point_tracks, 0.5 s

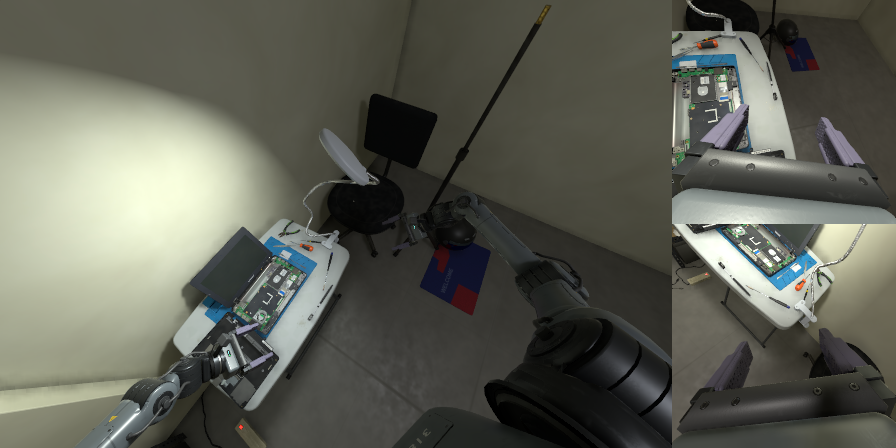R 216 43 877, -71 34 62, -32 -94 16, 94. L -240 374 711, 64 -2 77, 59 66 -47, 94. Base. Camera 1036, 0 -52 -85
0: (419.0, 223.7, 0.802)
1: (395.4, 248.0, 0.868)
2: (385.1, 220.5, 0.885)
10: (220.6, 359.1, 0.618)
11: (267.6, 357.7, 0.684)
12: (252.1, 325.1, 0.738)
base: (0.000, 0.000, 0.000)

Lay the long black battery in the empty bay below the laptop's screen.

0: (419.0, 224.6, 0.802)
1: (395.4, 248.9, 0.867)
2: (385.1, 221.4, 0.885)
10: (220.4, 360.5, 0.617)
11: (267.4, 358.9, 0.683)
12: (252.0, 326.3, 0.737)
base: (0.024, -0.018, -0.060)
